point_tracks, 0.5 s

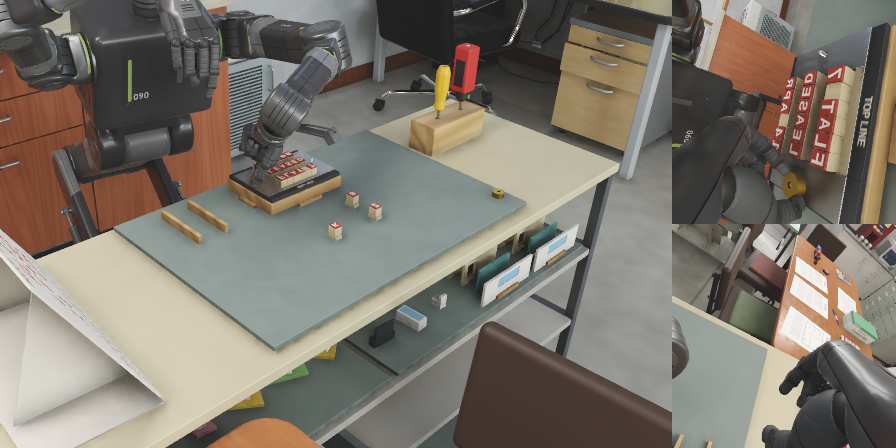R -216 -228 1257, -5 85 52, 54 46 -70, 21, tips 15 22 124, 15 72 126, 6 43 74, -10 40 66, -22 39 60. L -157 -95 1540, -39 80 46, 7 53 -85, 13, tips 16 -27 125, 15 -65 126, 7 -45 62, -10 -43 56, -22 -42 50. Base. Camera 793, 4 -85 -52
0: (197.5, 7.9, 1.194)
1: (195.6, 77.7, 1.272)
2: (206.3, 86.2, 1.243)
3: (0.015, 0.022, 0.124)
4: (0.015, 0.072, 0.126)
5: (0.006, 0.043, 0.074)
6: (-0.010, 0.040, 0.066)
7: (-0.022, 0.039, 0.060)
10: (277.2, 122.9, 1.485)
11: (255.7, 178.9, 1.526)
12: (256.0, 171.0, 1.554)
13: (0.016, -0.027, 0.125)
14: (0.015, -0.065, 0.126)
15: (0.007, -0.045, 0.062)
16: (-0.010, -0.043, 0.056)
17: (-0.022, -0.042, 0.050)
base: (0.000, 0.000, 0.000)

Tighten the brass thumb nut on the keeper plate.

0: (197.2, 8.2, 1.194)
1: (195.2, 77.9, 1.272)
2: (206.1, 86.6, 1.242)
3: (0.015, 0.021, 0.124)
5: (0.006, 0.044, 0.074)
7: (-0.021, 0.039, 0.060)
10: (274.5, 110.0, 1.490)
11: (259.5, 170.8, 1.517)
12: (251.4, 162.5, 1.545)
13: (0.015, -0.024, 0.124)
14: (0.015, -0.069, 0.126)
15: (0.007, -0.044, 0.068)
16: (-0.010, -0.041, 0.060)
17: (-0.022, -0.040, 0.053)
